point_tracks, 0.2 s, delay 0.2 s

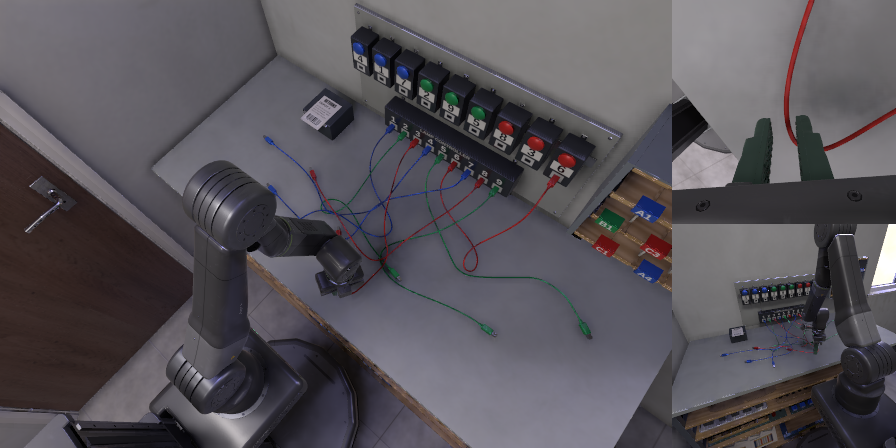R 8 171 1140, 0 42 91, 94 -31 15, 18. Base. Camera 1145, -12 -43 -90
0: (338.7, 273.6, 1.031)
1: (331.3, 290.4, 1.137)
2: (344.9, 285.6, 1.143)
base: (0.000, 0.000, 0.000)

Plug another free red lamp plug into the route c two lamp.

0: (341.3, 277.1, 1.013)
1: (326.3, 278.7, 1.129)
2: (344.9, 274.0, 1.135)
